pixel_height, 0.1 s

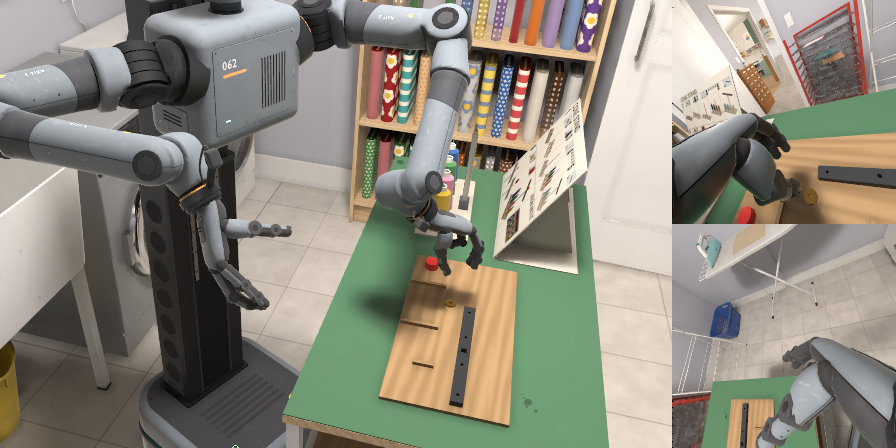R -73 623 839, 89 45 7, -27 64 -72, 96, tips 17 -13 122, 29 106 123, 6 107 125, -18 107 121. L 288 808 1116, 20 97 -12, -93 15 -33, 40, tips 17 -19 124, 26 -75 125, 6 -75 125, -13 -40 66. Base. Camera 916, 2 54 84, 100 -4 0

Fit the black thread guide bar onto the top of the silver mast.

R270265292i500500500m500500500r500500500 L461277101505517505499t500499500i500500500r500500500
